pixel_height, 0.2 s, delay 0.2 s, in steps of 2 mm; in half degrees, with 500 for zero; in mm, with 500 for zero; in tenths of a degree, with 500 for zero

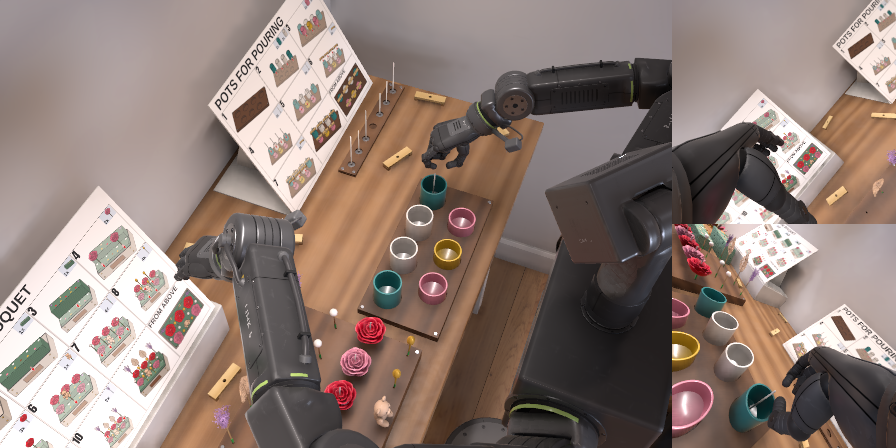R 160 1081 921, -14 99 -2, -98 -14 -10, 7, tips 14 26 91, 14 56 95, 5 36 62, -8 34 55, -18 33 50. L -190 861 539, 0 100 0, 83 0 -56, 81, tips 13 10 103, 18 -89 104, 3 -90 105, -11 -90 102, -24 -88 86. Base. Camera 1993, -3 81 59, 100 4 0

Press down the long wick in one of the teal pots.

R440170451500500500499t500499500i500497497m500500500l501500500 L223279566 B500500500
